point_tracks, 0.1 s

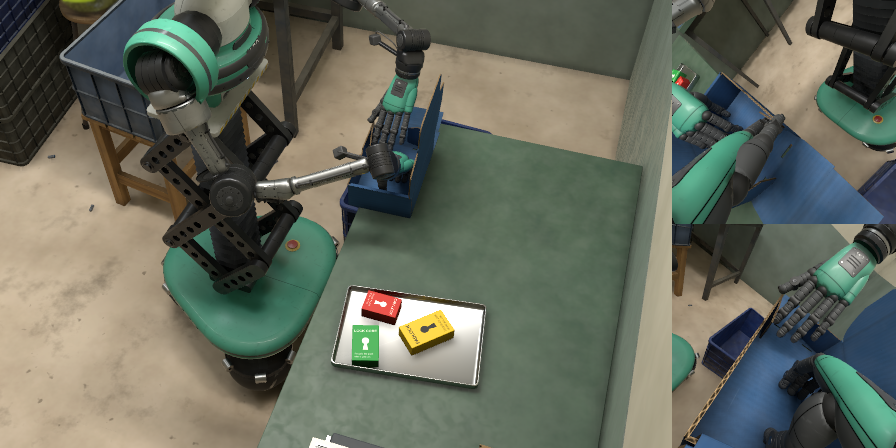R 127 -89 2078, 4 64 77, 37 -72 58, 50, tips 15 15 124, 21 79 126, 4 79 125, -12 80 121, -28 82 109. L 159 -268 2175, 23 40 89, 51 -83 25, 30, tips 55 -104 75, 25 -144 96, 5 -154 102, -18 -145 97, -40 -123 85. Base. Camera 2409, -3 -64 -77
0: (388.5, 150.2, 1.986)
1: (383.2, 195.9, 2.058)
2: (392.9, 175.4, 2.099)
3: (0.015, 0.015, 0.124)
4: (0.021, 0.079, 0.126)
5: (0.004, 0.079, 0.125)
6: (-0.012, 0.080, 0.121)
7: (-0.028, 0.082, 0.109)
10: (390.4, 89.7, 2.069)
11: (403.6, 107.6, 2.181)
12: (393.7, 123.7, 2.169)
13: (0.055, -0.104, 0.075)
14: (0.025, -0.144, 0.096)
15: (0.005, -0.154, 0.102)
16: (-0.018, -0.145, 0.097)
17: (-0.040, -0.123, 0.085)
base: (0.000, 0.000, 0.000)

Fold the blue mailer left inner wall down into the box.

0: (388.5, 154.0, 1.997)
1: (382.8, 199.4, 2.069)
2: (392.3, 179.4, 2.109)
3: (0.016, 0.018, 0.124)
4: (0.021, 0.085, 0.126)
5: (0.004, 0.080, 0.126)
7: (-0.027, 0.082, 0.109)
10: (394.4, 84.3, 2.086)
11: (409.7, 106.2, 2.194)
12: (399.2, 121.8, 2.178)
13: (0.055, -0.104, 0.074)
14: (0.027, -0.146, 0.094)
15: (0.005, -0.156, 0.100)
16: (-0.018, -0.144, 0.097)
